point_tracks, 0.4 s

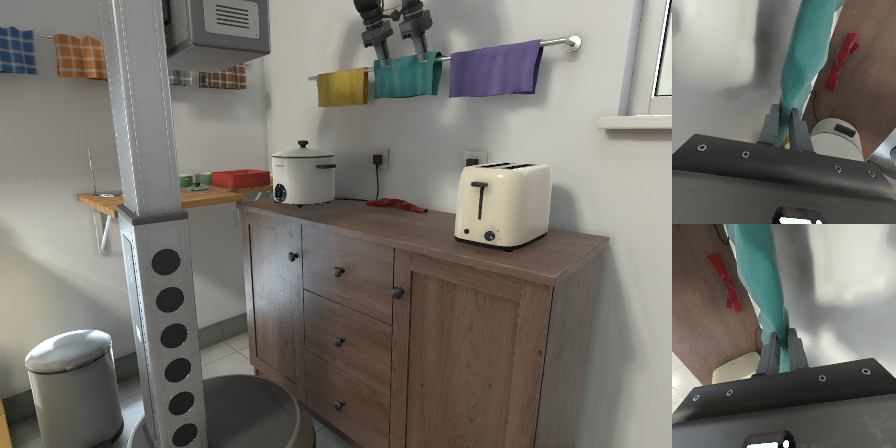R 282 -545 1291, 35 78 52, 63 -60 49, 13. L 174 -569 1402, 35 78 52, -63 60 -49, 15. Base. Camera 1080, -1 -97 -23
0: (413.0, 15.5, 1.229)
1: (419.4, 56.5, 1.283)
2: (424.7, 52.5, 1.299)
10: (374.3, 25.7, 1.340)
11: (381.6, 63.1, 1.393)
12: (387.2, 59.1, 1.410)
base: (0.000, 0.000, 0.000)

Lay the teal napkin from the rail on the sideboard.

0: (412.9, 15.1, 1.228)
1: (419.6, 55.9, 1.284)
2: (424.2, 52.3, 1.297)
10: (374.4, 25.1, 1.339)
11: (382.0, 62.3, 1.394)
12: (386.9, 58.8, 1.409)
